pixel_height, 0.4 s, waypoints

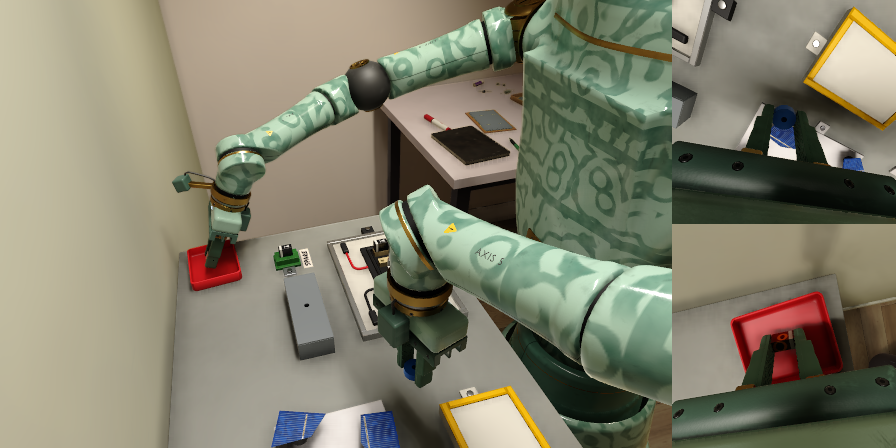R -271 544 689, -41 90 -10, -24 0 97, 24. L 69 482 371, 0 100 0, 52 0 -86, 25. Base. Camera 576, -3 57 82, 100 6 0

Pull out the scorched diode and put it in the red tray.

R211255032500500500518 L413365093500500500491 B500500500
